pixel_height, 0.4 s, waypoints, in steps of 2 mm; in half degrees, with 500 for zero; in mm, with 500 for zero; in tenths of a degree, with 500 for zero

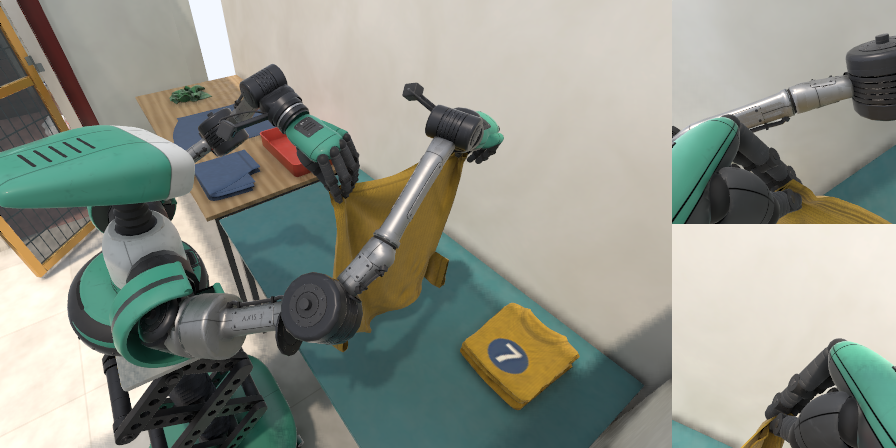R 249 376 650, 4 88 48, 78 -33 53, 0, tips 13 42 124, 21 48 125, 5 52 127, -12 47 122, -28 49 109. L -3 365 494, 40 90 -15, -55 37 75, 0, tips 15 -41 125, 22 -50 126, 6 -49 127, -12 -47 122, -28 -49 109. Base. Camera 1717, -1 66 75, 100 2 0

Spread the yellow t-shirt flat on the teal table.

R464157664500500500500t507536480i498480490m500487493r500501500l500500500 L342202670500501500500t505462479i497521489m499513493r500500500l500499500 B500500500
